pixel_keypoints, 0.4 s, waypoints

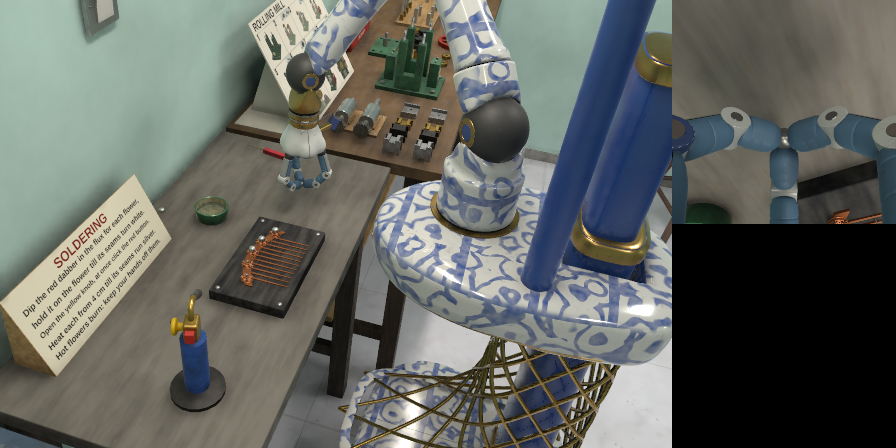R -73 -80 1361, -7 79 61, 33 59 -74, 6, tips 0 -11 132, 10 6 132, -9 5 132. Base. Camera 821, 6 -79 -61

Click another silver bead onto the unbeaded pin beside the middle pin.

R432417399431493404435501407t500509494i487493490m513493490 B500500500
